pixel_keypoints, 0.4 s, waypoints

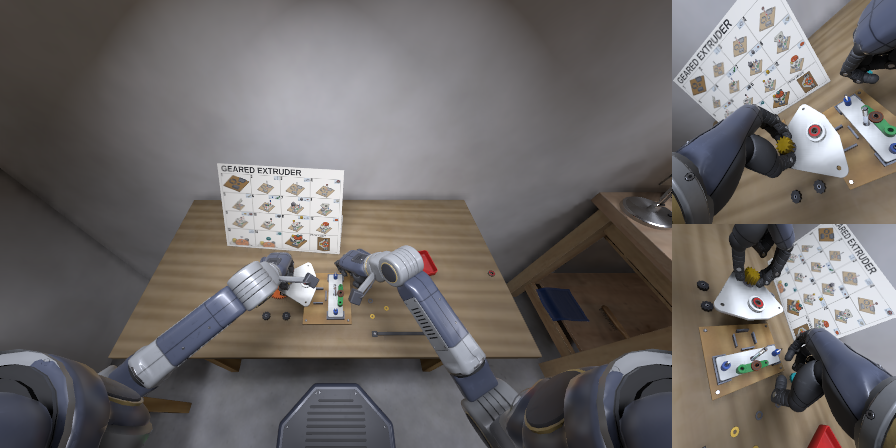R 42 163 682, 0 64 77, -69 -55 46, 14, tips 17 27 106, 17 68 107, 6 44 74, -10 40 66, -21 39 59. L -136 157 660, 0 64 77, 1 77 -64, 20, tips 15 -29 124, 23 -64 125, 6 -63 126, -10 -43 56, -22 -41 51. Base. Head 0 50. Camera 734, 0 -64 -77

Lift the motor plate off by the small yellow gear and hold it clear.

R504564539507599537501590532t500500500i500499500m500500500r500500500l500500500 L441547499448588506450575492t502474490i498514495m500513495r500501500l500500500 B500500500
